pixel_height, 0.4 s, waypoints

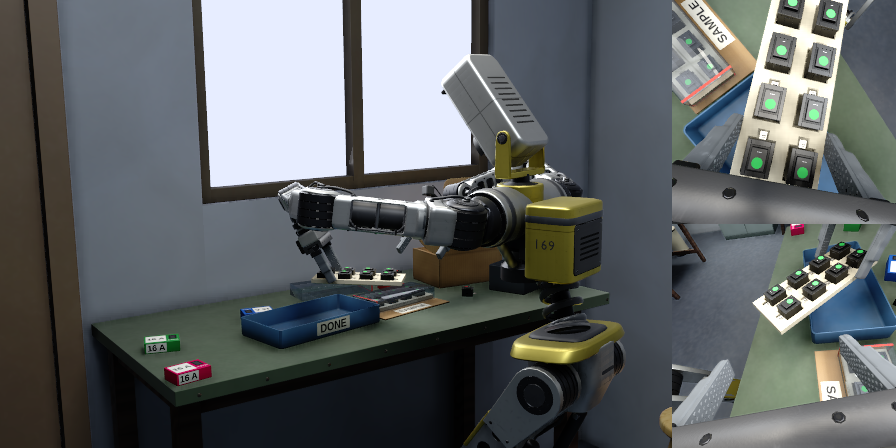R 201 388 1951, -54 58 -61, -75 -1 66, 110. L -14 427 1888, 46 88 -10, -20 0 -98, 83. Base. Camera 557, 0 16 99, 100 3 0

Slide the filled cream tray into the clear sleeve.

R420250168499501500500 L334272131500500500493 B450497568
